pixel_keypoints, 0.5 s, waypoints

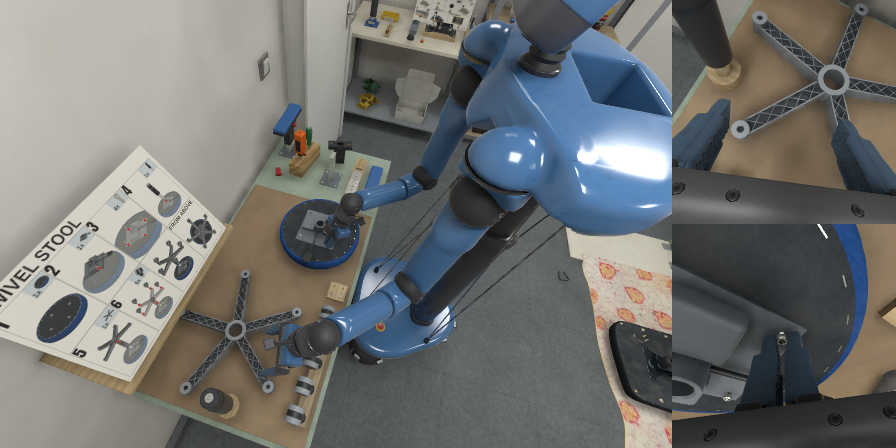R -28 76 1214, -35 65 67, 46 75 -48, 9. L -182 349 846, -70 41 59, 1 -82 57, 94. Base. Camera 1129, 7 -57 -82

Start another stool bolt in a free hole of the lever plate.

R503497495489520497495533492 L460677500 B500500500
